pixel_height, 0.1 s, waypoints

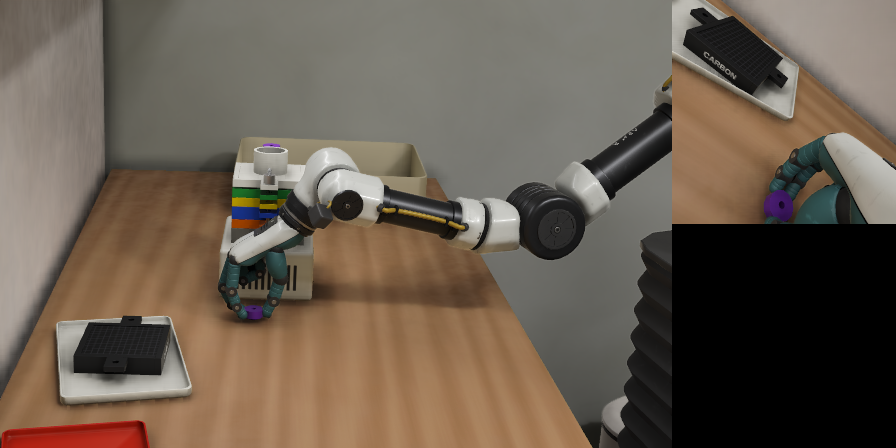R -89 604 1502, 0 100 0, -100 0 -4, 19, tips 15 30 124, 24 63 125, 7 65 125, -10 43 55, -22 42 51. Base. Camera 623, 1 30 95, 100 -5 0

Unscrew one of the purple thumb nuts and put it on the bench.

R253310015500498501485t502515496i499492498m500492497r500499500l501499500 B499500500
